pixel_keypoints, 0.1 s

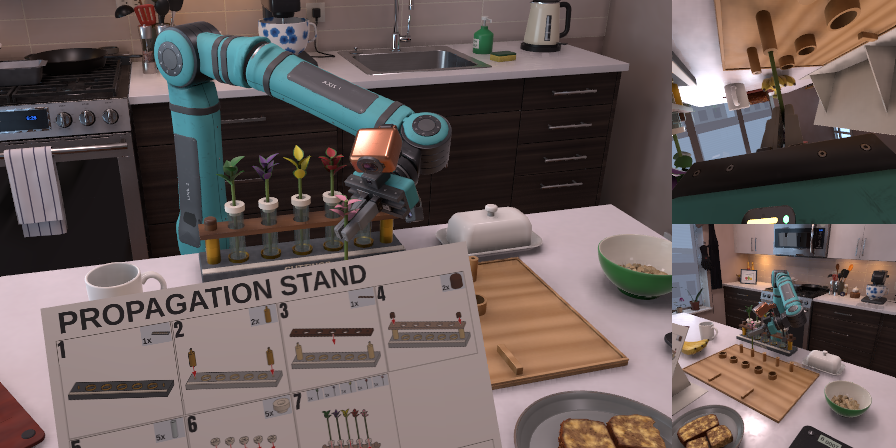R 15 10 1053, -62 66 -43, 73 28 -62, 5. Camera 582, -1 -91 -42

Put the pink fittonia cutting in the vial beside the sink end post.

R554402486502470486516478483
